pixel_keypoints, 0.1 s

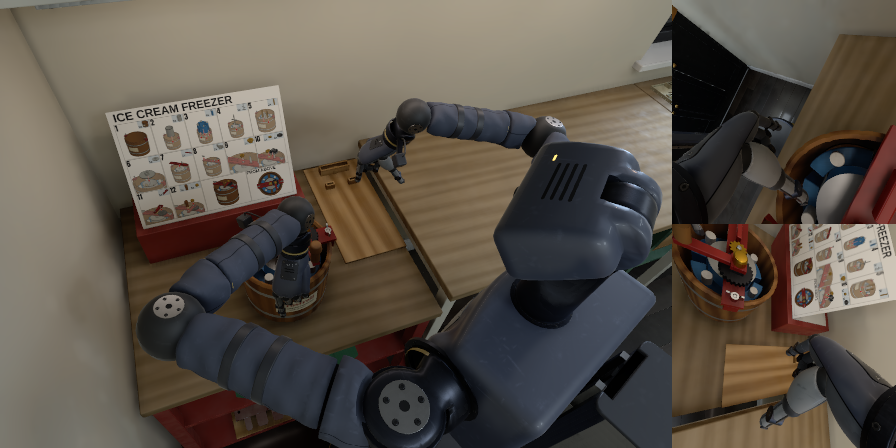R 107 -114 1097, 23 55 80, -95 -6 32, 68, tips 15 -10 124, 15 102 125, 6 44 74, -10 40 66, -21 39 60. L -108 146 978, 0 35 94, 16 -93 34, 69, tips 16 10 124, 15 -104 124, 6 -44 74, -9 -40 66, -21 -39 60. Base. Camera 1063, 6 -62 -78

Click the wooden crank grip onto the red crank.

R533382500559432499523431501t499501500i500501500m500500500r500500499l500500500 L449580509462565506454619515t500500500i500501501m500500501r500500500l500500500 B500500500
